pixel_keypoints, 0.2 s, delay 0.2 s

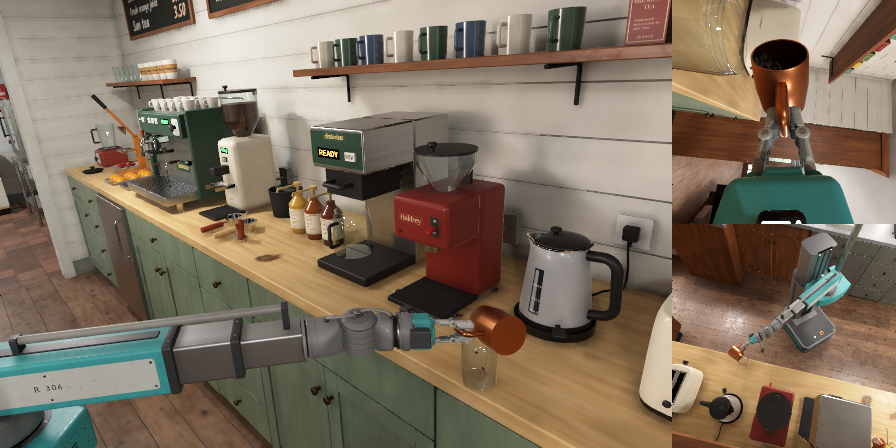R 237 194 824, 100 -2 -7, -3 -99 -14, 10. Camera 627, -7 -94 -33

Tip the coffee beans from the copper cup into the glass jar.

R561653508627659503627643509
